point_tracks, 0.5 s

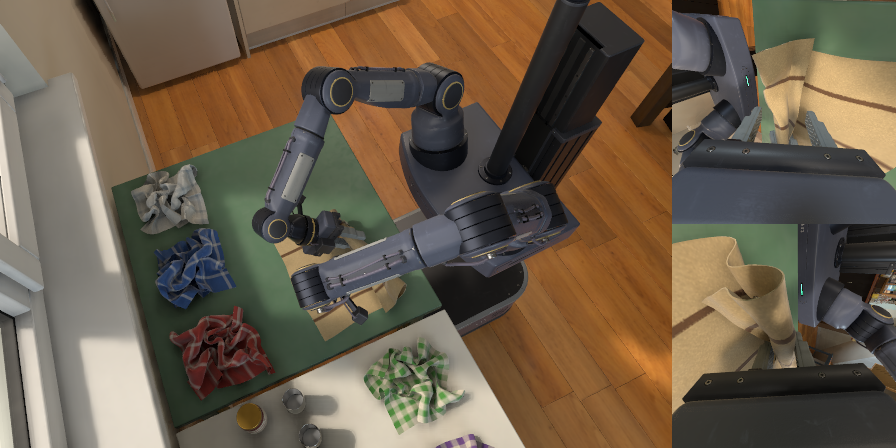R 48 38 1144, 84 16 52, 50 -60 -62, 26. L 62 105 1068, 47 -4 88, -71 59 40, 63. Base. Camera 1867, -3 -48 -88
0: (311.6, 231.2, 1.081)
1: (349.9, 244.5, 1.158)
2: (360.1, 233.2, 1.130)
10: (338.0, 277.8, 0.962)
11: (349.4, 280.1, 1.085)
12: (376.4, 259.8, 1.052)
base: (0.000, 0.000, 0.000)

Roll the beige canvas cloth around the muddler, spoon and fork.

0: (311.4, 231.2, 1.081)
1: (350.7, 243.5, 1.155)
2: (358.9, 234.3, 1.132)
10: (342.4, 274.8, 0.956)
11: (349.0, 279.7, 1.079)
12: (377.8, 259.7, 1.052)
